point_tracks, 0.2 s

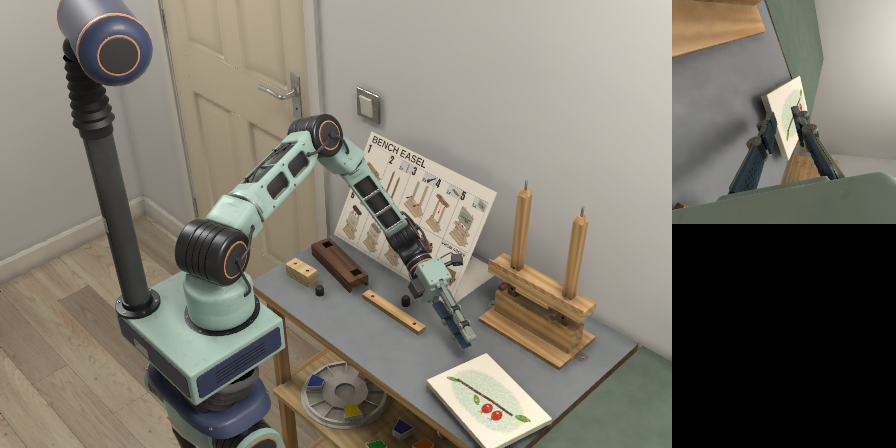R 284 248 1825, 45 78 -42, 15 -54 -83, 29. Base. Camera 1350, -4 -81 -58
0: (436.0, 290.8, 1.876)
1: (460.3, 339.9, 1.845)
2: (466.5, 330.6, 1.805)
base: (0.000, 0.000, 0.000)

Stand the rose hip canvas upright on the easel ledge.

0: (436.8, 296.6, 1.878)
1: (461.2, 345.7, 1.847)
2: (467.4, 336.5, 1.807)
